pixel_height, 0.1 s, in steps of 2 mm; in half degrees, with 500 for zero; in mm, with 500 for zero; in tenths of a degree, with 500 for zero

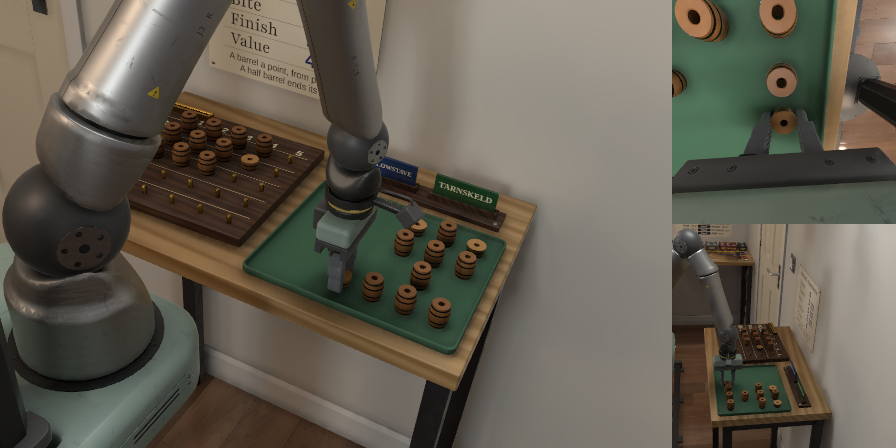R 68 645 756, 0 100 0, -40 0 -92, 29. Base. Camera 1526, 6 59 81, 100 -9 0

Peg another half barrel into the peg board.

R340274440500500500471 B500500500
